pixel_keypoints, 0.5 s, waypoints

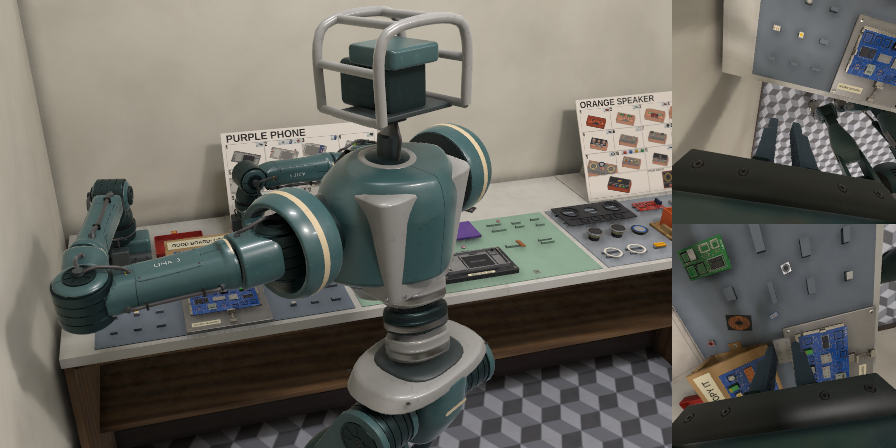R -194 79 1691, -1 88 47, 25 46 -85, 22. L -409 132 1415, 0 88 47, 96 -13 24, 18. Base. Camera 953, 1 -88 -48

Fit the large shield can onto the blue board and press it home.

R372509464375572464376585467 L284519500302596500282601500 B500500500
